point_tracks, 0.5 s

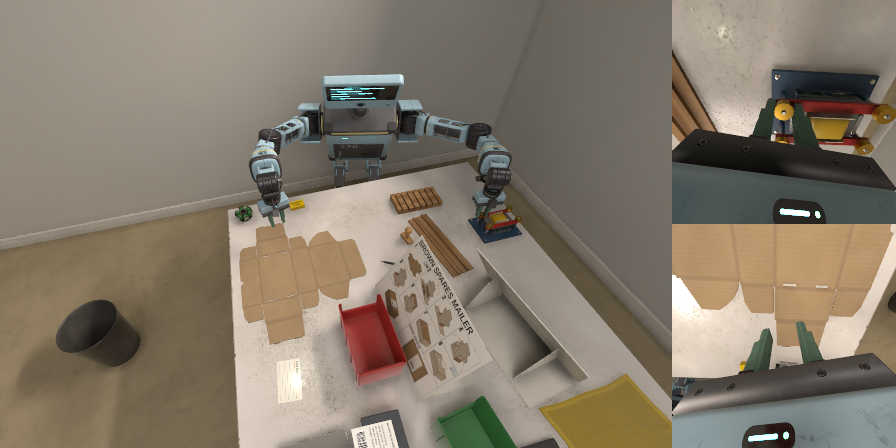R -234 -10 1284, 3 66 75, -86 40 -31, 34. L 628 -44 1377, 4 66 75, 100 -8 2, 24. Base. Camera 1107, -3 -66 -75
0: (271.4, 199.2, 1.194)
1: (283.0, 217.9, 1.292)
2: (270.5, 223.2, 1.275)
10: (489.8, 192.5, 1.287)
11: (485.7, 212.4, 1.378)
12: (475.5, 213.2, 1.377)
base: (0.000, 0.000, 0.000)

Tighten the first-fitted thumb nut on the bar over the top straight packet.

0: (271.4, 199.2, 1.194)
1: (283.0, 217.9, 1.292)
2: (270.6, 223.3, 1.275)
10: (489.7, 192.5, 1.287)
11: (487.4, 212.3, 1.378)
12: (473.7, 213.3, 1.377)
